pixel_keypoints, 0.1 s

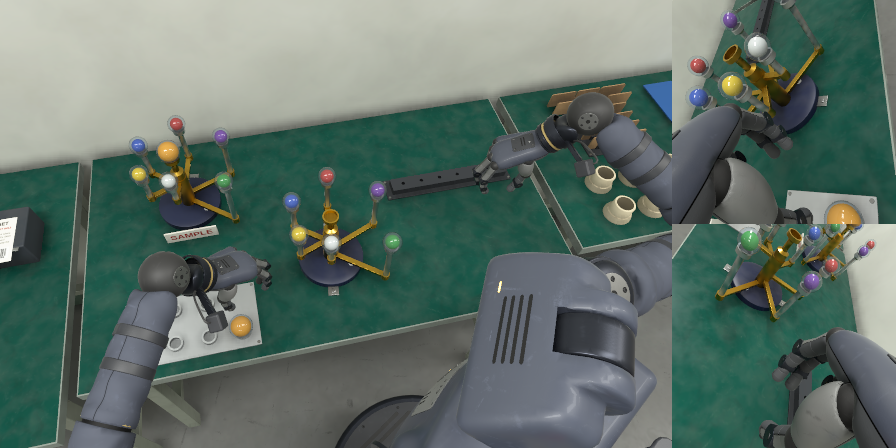R 334 -78 1002, 0 54 84, -100 -5 3, 37, tips 15 21 124, 24 73 125, 6 73 125, -10 41 66, -22 39 59. L -169 132 921, -1 53 85, -74 56 -36, 57, tips 15 -11 125, 24 -83 126, 6 -83 125, -10 -41 66, -22 -39 59. Base. Camera 1008, 1 -53 -85

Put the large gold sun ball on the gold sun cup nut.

R678384500673443500648441500t500501500r500500500l500500500 L391587540384647535419608536t500500500i500500500m500500500r500500500l501500499 B500500500
